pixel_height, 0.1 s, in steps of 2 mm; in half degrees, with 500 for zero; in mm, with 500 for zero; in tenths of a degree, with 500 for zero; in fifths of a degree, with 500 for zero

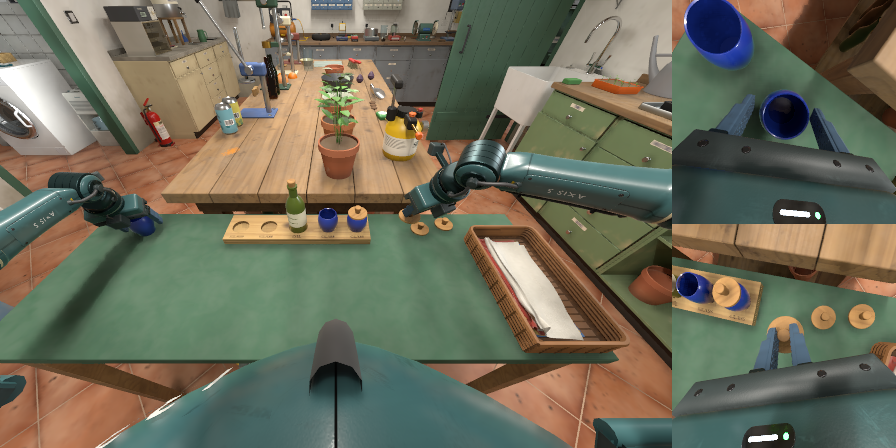R 187 368 416, -20 87 46, 91 -1 41, 17. L -573 466 468, -15 91 40, 93 -1 38, 78. Base. Head 0 45. Camera 1299, 0 71 71, 100 0 0

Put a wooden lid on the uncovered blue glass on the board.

R397210466500492501497 L141223417 B500500500 E501499
